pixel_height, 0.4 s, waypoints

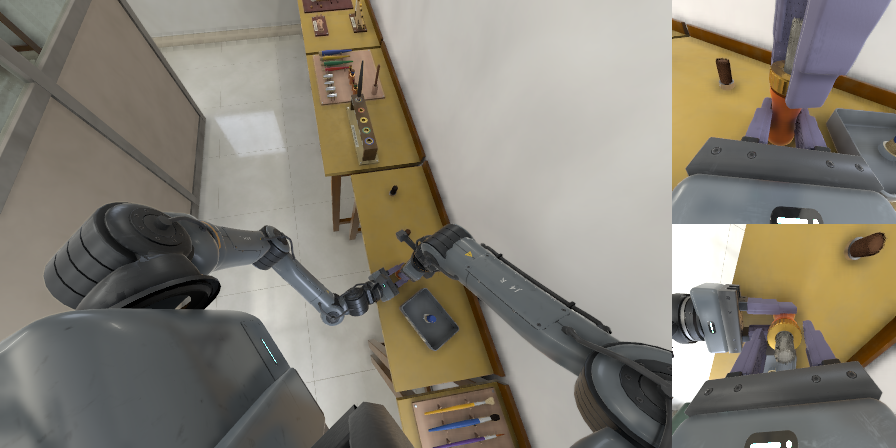R 235 728 127, 0 100 0, 69 -1 72, 52. L 239 787 128, 85 21 48, 49 1 -87, 34. Base. Camera 826, 0 93 36, 100 0 0

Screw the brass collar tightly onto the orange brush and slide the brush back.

R408268097500397500500 L404271038500500500466 B500500500
